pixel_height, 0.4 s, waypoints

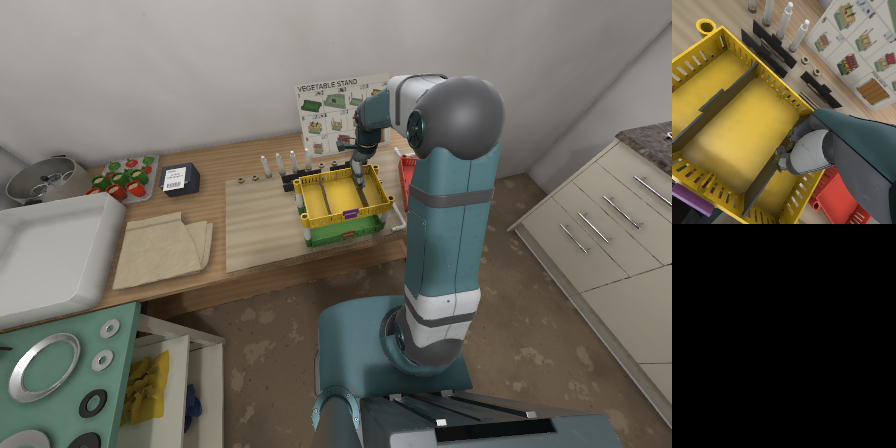R 79 580 511, 12 81 -58, -17 59 79, 0, tips 21 55 115, 21 42 64, 5 42 112. Base. Head -4 58. Camera 766, 0 84 54, 100 0 0

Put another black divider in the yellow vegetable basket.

R359186186500500500500t510498501i500499501m500498499 B500500500
